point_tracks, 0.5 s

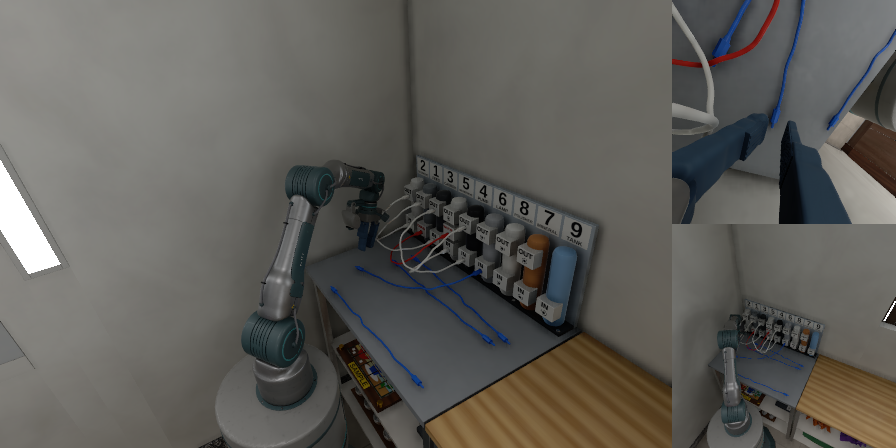R 100 85 1423, -10 95 28, -73 12 -68, 21. Base. Camera 867, -13 -87 -48
0: (365.8, 214.7, 1.389)
1: (365.6, 244.9, 1.437)
2: (358.1, 246.8, 1.409)
base: (0.000, 0.000, 0.000)

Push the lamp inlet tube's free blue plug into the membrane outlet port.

0: (366.3, 222.3, 1.406)
1: (366.2, 251.9, 1.454)
2: (358.7, 253.8, 1.427)
